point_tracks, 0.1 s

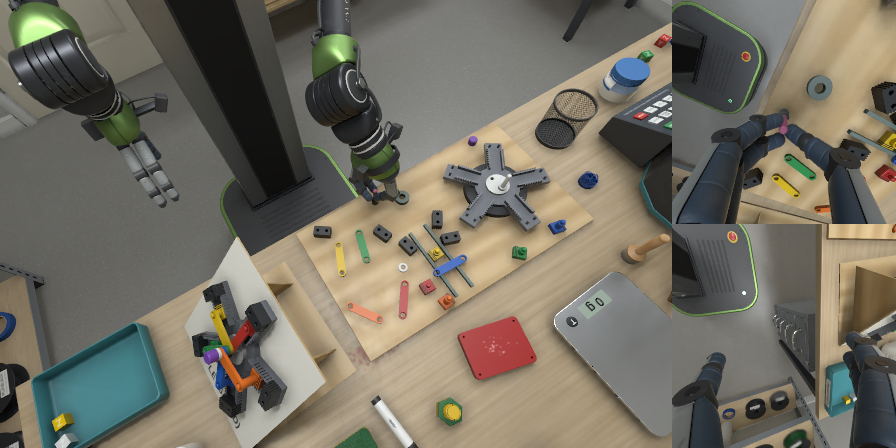R -319 -92 661, 22 63 75, 45 61 -65, 126, tips 0 -75 146, 12 74 147, -12 74 147. L 76 -61 731, 8 42 90, 79 53 -32, 0, tips 0 9 145, 12 -9 147, -12 -5 145. Base. Camera 697, -8 -42 -90
0: (113.8, 116.1, 0.572)
1: (153.5, 152.5, 0.709)
2: (164.5, 195.0, 0.614)
3: (0.000, -0.075, 0.146)
4: (0.012, 0.074, 0.147)
5: (-0.012, 0.074, 0.147)
10: (374.1, 157.4, 0.622)
11: (377.3, 195.0, 0.727)
12: (369.1, 190.0, 0.734)
13: (0.000, 0.009, 0.145)
14: (0.012, -0.009, 0.147)
15: (-0.012, -0.005, 0.145)
base: (0.000, 0.000, 0.000)

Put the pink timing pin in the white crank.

10: (388.1, 143.0, 0.590)
11: (389.2, 184.0, 0.696)
12: (380.2, 179.3, 0.702)
13: (0.000, 0.007, 0.144)
14: (0.012, -0.004, 0.145)
